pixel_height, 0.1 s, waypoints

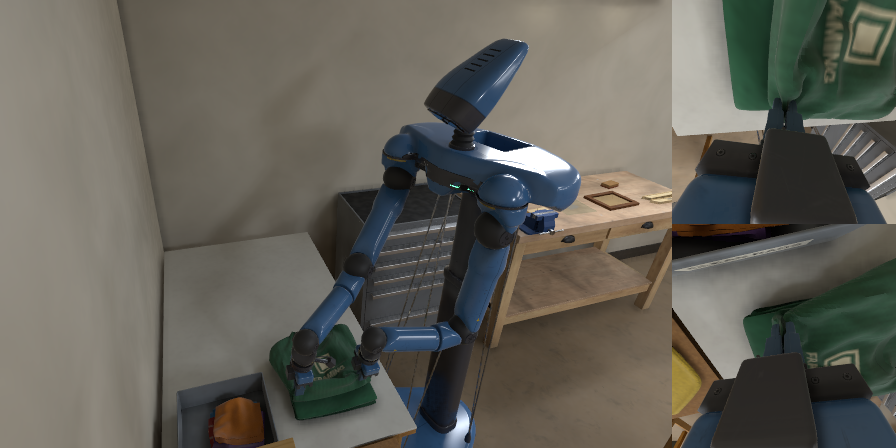R -84 1118 954, -11 99 9, -31 -12 94, 7. L 120 1118 1020, -9 96 28, -31 -29 90, 8. Base. Camera 1206, 1 48 88, 100 -3 0

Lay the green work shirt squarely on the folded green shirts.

R298390087500500500497 L361375087500500501498
